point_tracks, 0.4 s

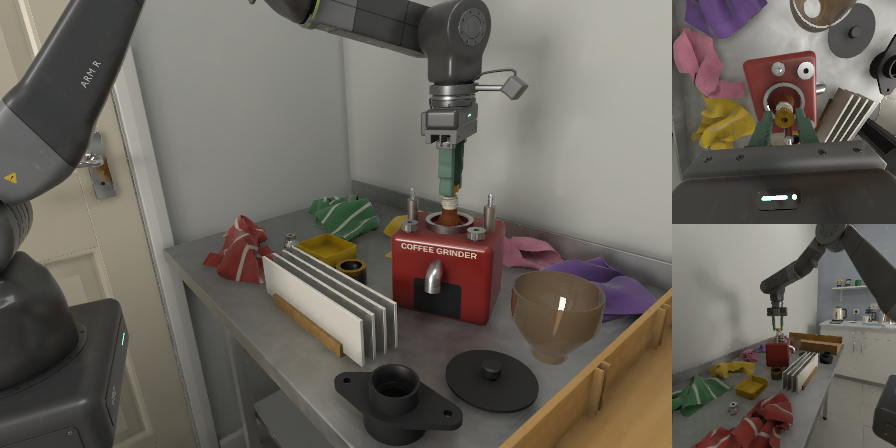R 182 -63 665, 7 94 35, -52 33 -79, 33. Base. Camera 396, -7 -93 -35
0: (452.1, 105.0, 0.623)
1: (454.7, 179.1, 0.685)
2: (444.5, 187.5, 0.644)
base: (0.000, 0.000, 0.000)

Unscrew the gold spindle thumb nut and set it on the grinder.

0: (451.9, 105.4, 0.623)
1: (466.1, 182.2, 0.665)
2: (433.3, 184.8, 0.664)
